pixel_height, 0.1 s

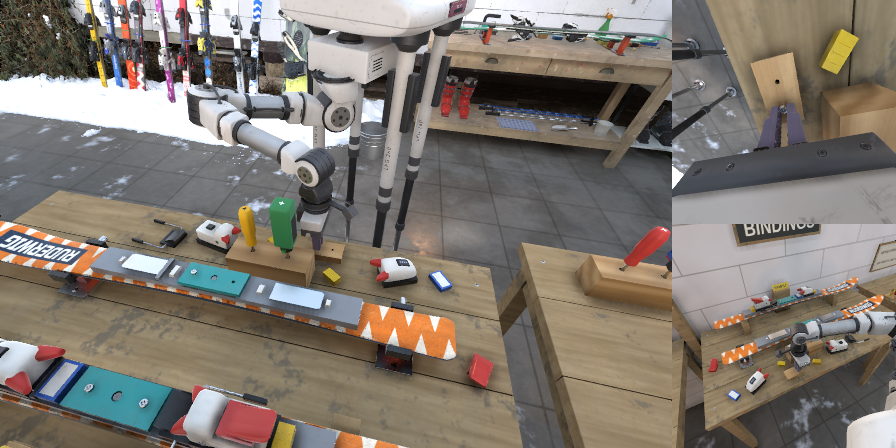R -30 566 547, 1 100 1, -20 1 -98, 10. Base. Camera 604, 2 67 74, 100 -3 0

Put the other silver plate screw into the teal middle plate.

R317241042500500500491 B500500500
